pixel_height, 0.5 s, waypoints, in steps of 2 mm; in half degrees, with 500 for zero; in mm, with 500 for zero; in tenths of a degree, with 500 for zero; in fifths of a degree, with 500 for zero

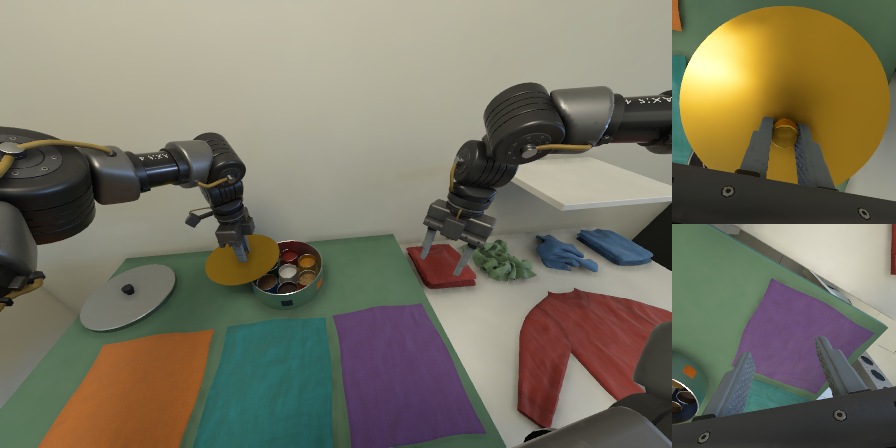R 225 354 335, -12 98 -13, 75 0 -66, 61. L -257 443 447, 0 100 -1, -6 1 100, 23. Base. Head -14 37. Camera 1397, 0 61 80, 100 0 0

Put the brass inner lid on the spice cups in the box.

R440260521 L282254475500500500494 B500500500
